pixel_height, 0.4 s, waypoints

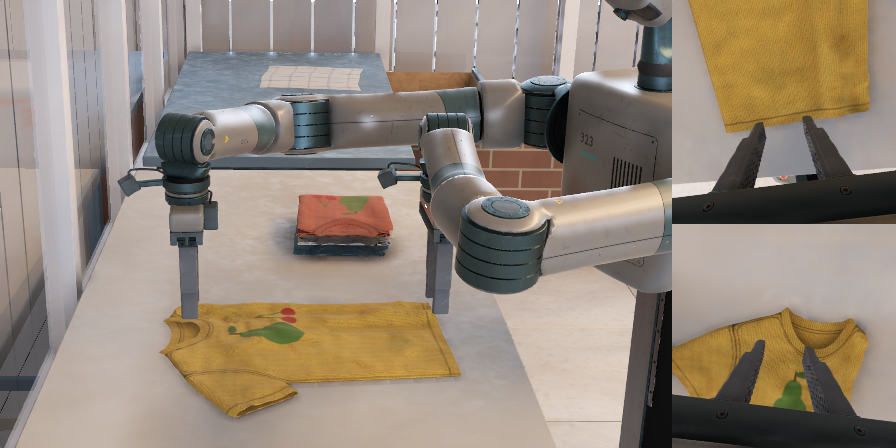R -209 708 1556, 0 100 0, -9 0 100, 50. L 169 710 1590, 0 100 0, -9 0 100, 50. Base. Camera 792, 1 35 94, 100 -2 0

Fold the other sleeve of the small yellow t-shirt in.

R189325060500500501500 L439320059499500500500 B500500500
